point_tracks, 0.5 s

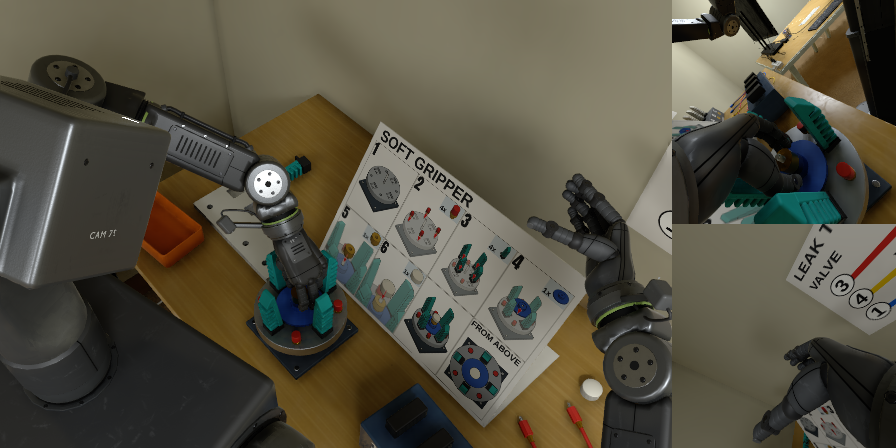R 250 -24 729, -71 -64 29, 67 -48 57, 81, tips 13 -10 103, 18 89 104, 3 90 105, -11 90 102, -24 88 86. L -61 112 1044, -1 63 78, -56 -65 51, 34, tips 12 -15 104, 20 -63 105, 5 -62 105, -8 -34 55, -18 -33 50. Base. Camera 998, 0 -62 -78
0: (647.8, 273.3, 0.694)
1: (535.2, 223.5, 0.700)
2: (577.7, 182.3, 0.757)
3: (0.013, -0.010, 0.103)
4: (0.018, 0.089, 0.104)
5: (0.003, 0.090, 0.105)
6: (-0.011, 0.090, 0.102)
7: (-0.024, 0.088, 0.086)
10: (293.5, 248.3, 0.951)
11: (288.0, 281.0, 1.058)
12: (306.0, 304.6, 1.030)
13: (0.012, -0.015, 0.104)
14: (0.020, -0.063, 0.105)
15: (0.005, -0.062, 0.105)
16: (-0.008, -0.034, 0.055)
17: (-0.018, -0.033, 0.050)
base: (0.000, 0.000, 0.000)

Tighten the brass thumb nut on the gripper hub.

0: (649.2, 273.7, 0.695)
1: (536.8, 223.8, 0.701)
2: (579.1, 182.6, 0.758)
10: (294.4, 248.8, 0.950)
11: (289.1, 281.9, 1.057)
12: (306.4, 303.8, 1.032)
13: (0.013, -0.019, 0.104)
14: (0.020, -0.060, 0.105)
15: (0.005, -0.060, 0.105)
